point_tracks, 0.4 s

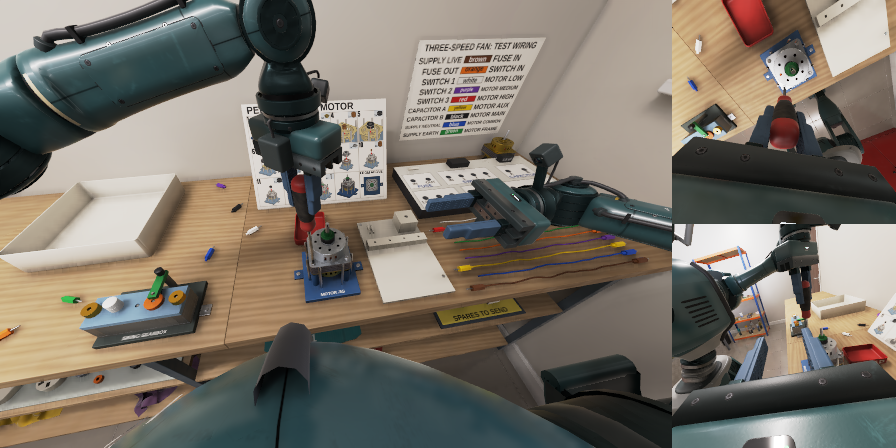R 163 -10 339, -99 12 -12, -16 -70 69, 48. L -49 -36 349, 2 71 70, 84 38 -40, 29. Base. Head -10 45. Camera 473, 0 -71 -71
0: (513.6, 207.9, 0.353)
1: (454.7, 233.0, 0.315)
2: (432.1, 202.1, 0.363)
10: (291.6, 120.5, 0.265)
11: (315.8, 205.5, 0.339)
12: (291.4, 194.9, 0.359)
base: (0.000, 0.000, 0.000)
head: (-0.166, 0.785)

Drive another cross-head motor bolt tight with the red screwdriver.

0: (513.3, 207.8, 0.353)
1: (454.4, 232.8, 0.315)
2: (431.9, 202.0, 0.363)
10: (290.1, 95.9, 0.245)
11: (309.0, 186.5, 0.329)
12: (295.5, 186.0, 0.331)
head: (-0.165, 0.785)
